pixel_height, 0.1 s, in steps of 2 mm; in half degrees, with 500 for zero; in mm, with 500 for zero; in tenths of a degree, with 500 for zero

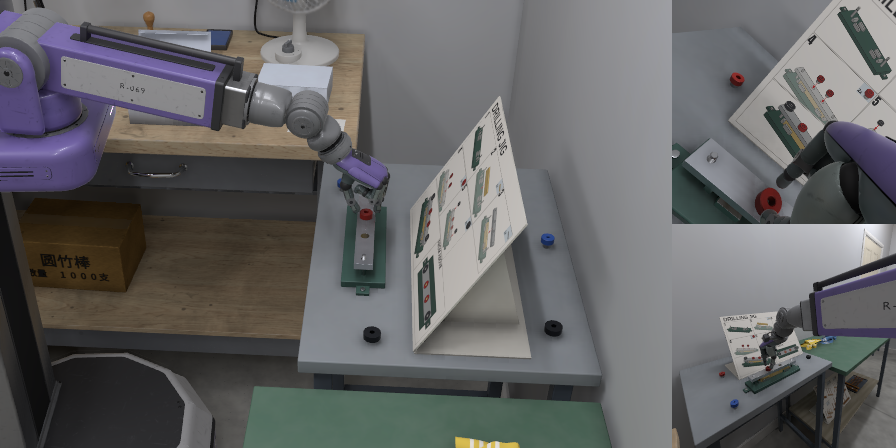R 68 929 1414, 0 100 0, 100 0 -1, 6, tips 16 28 122, 16 67 123, 7 32 70, -7 29 65, -16 31 56. Base. Camera 1844, 1 57 82, 100 -1 0

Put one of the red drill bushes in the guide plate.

R372192467495498500512t500492500i500507500m500500508r499501507l499500508
